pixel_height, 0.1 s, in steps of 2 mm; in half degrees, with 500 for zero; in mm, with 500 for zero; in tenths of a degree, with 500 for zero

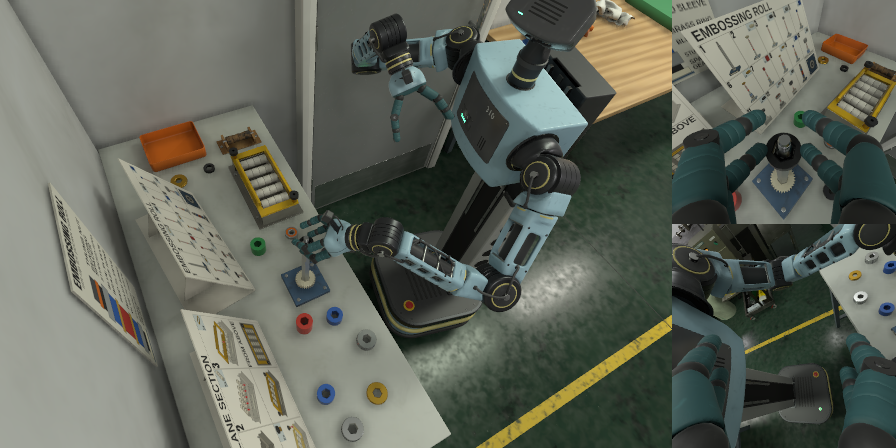R 252 681 737, 44 63 -64, -89 41 -20, 112, tips 19 -66 131, 19 66 131, -19 66 131, -19 -66 131. L -17 870 526, -80 53 28, 33 -1 94, 33, tips 19 24 131, 19 -25 131, -19 -24 131, -19 24 131. Base. Camera 1893, 6 83 55, 100 -7 0

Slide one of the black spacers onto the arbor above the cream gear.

R421124606500500500500 L304246491500500500499t500500500i500500500m500514496r500487496
